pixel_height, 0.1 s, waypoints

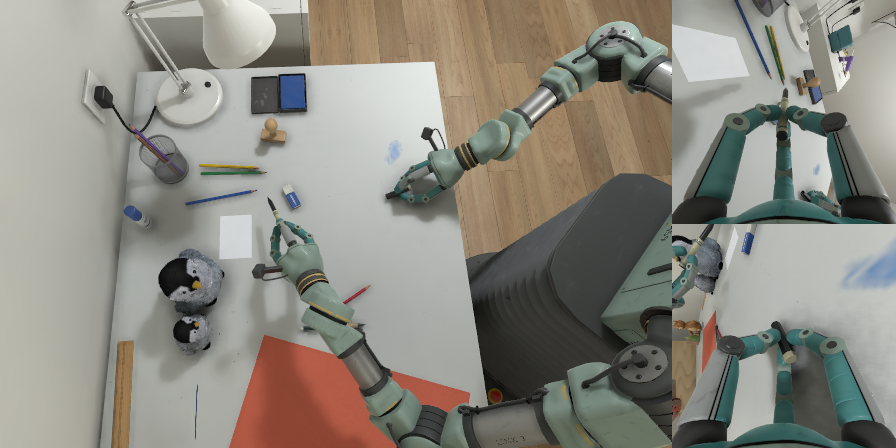R 180 944 394, -80 54 -27, 52 84 17, 10, tips 0 -13 146, 10 6 146, -12 7 147. L -94 859 270, -41 42 81, -19 -91 37, 8, tips 0 11 146, 10 -6 147, -11 -7 146. Camera 962, 2 95 31, 100 -2 0

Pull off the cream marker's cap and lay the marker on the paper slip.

R401189018500499500490t500504499i495499498m508496496 L254229091491471494492t499498499i493501497m508503497
